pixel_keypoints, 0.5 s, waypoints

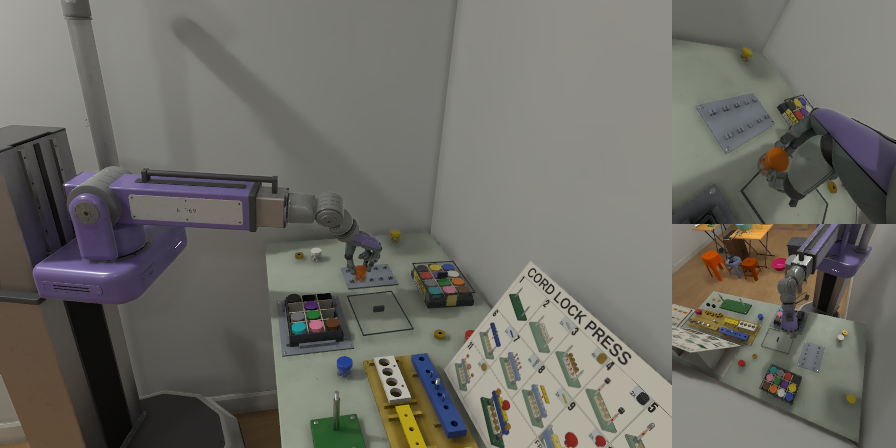R 70 117 1223, -1 90 43, 85 -22 47, 28, tips 15 22 122, 24 65 123, 6 64 124, -8 28 65, -16 31 57. Base. Camera 1539, 1 -90 -43

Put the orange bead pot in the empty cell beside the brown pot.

R499535421493601423502594425t502523493i498489497m500488495r500500498l500500501 B500500500
